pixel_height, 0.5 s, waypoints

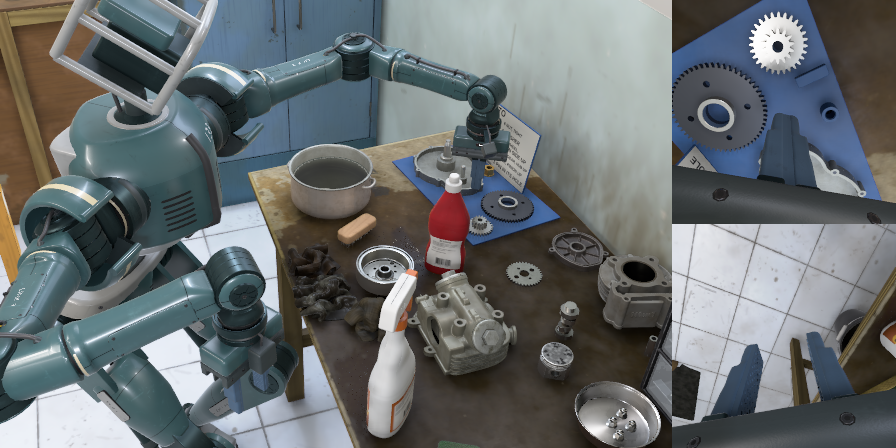R -119 823 686, 1 100 -1, 61 0 80, 40. L 300 916 1328, 1 100 0, -97 1 24, 0. Base. Camera 1001, 0 61 79, 100 0 0

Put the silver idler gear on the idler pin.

R248391178500499500500 L477188079500494500540 B500500500
